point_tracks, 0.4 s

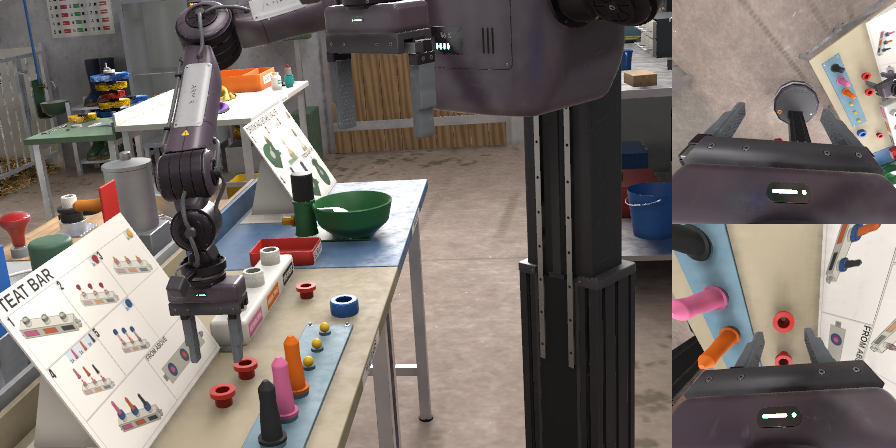R -185 200 1347, 10 95 28, -98 4 21, 58. L 50 -109 918, 9 96 28, -63 -16 76, 110. Base. Camera 639, -9 -96 -28
0: (204.3, 279.7, 1.314)
1: (239.4, 352.2, 1.339)
2: (191.7, 352.7, 1.356)
10: (373.0, 3.0, 0.885)
11: (342.7, 115.8, 0.968)
12: (426.1, 124.5, 0.869)
base: (0.000, 0.000, 0.000)

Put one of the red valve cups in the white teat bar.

0: (205.8, 285.9, 1.317)
1: (240.3, 358.3, 1.342)
2: (192.5, 358.6, 1.358)
10: (373.4, 3.2, 0.885)
11: (343.1, 115.9, 0.967)
12: (426.5, 124.7, 0.869)
